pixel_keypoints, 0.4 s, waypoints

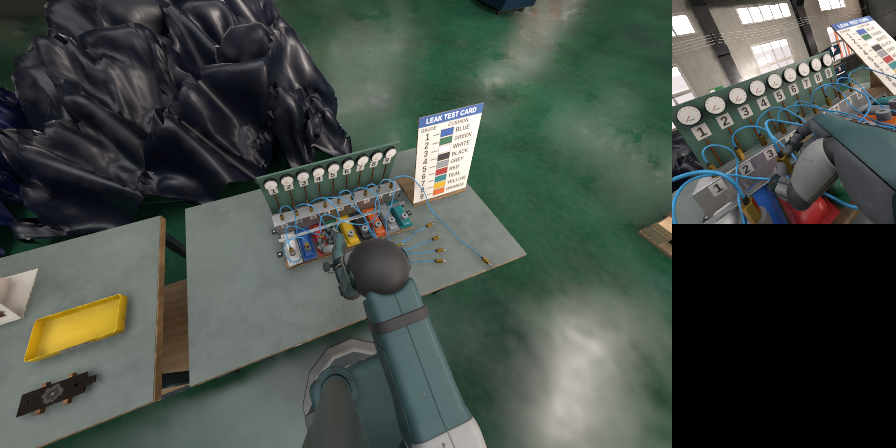R -61 45 841, -77 -25 58, 51 -80 32, 3, tips 18 34 107, 19 58 107, 7 46 62. Base. Head 70 60. Camera 1643, 0 -50 -87

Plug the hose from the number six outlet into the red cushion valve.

R508533508482520509484517505t500509496i501490494m500500500 B500500500
